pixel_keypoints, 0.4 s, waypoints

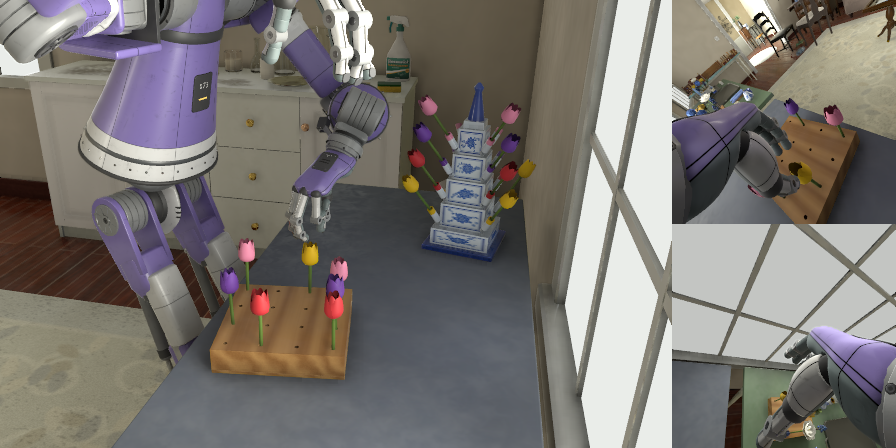R -20 -151 582, -1 92 40, 73 28 -62, 96, tips 15 -12 123, 21 106 124, 4 106 125, -13 107 122. L -43 8 1105, -6 93 35, 62 -25 75, 36, tips 15 -21 124, 24 -72 125, 7 -73 126, -10 -41 66. Base. Camera 622, 1 -92 -40

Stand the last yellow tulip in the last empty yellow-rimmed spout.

R476093500 L477441516484531515464545515t500501500r500501499 B500500500
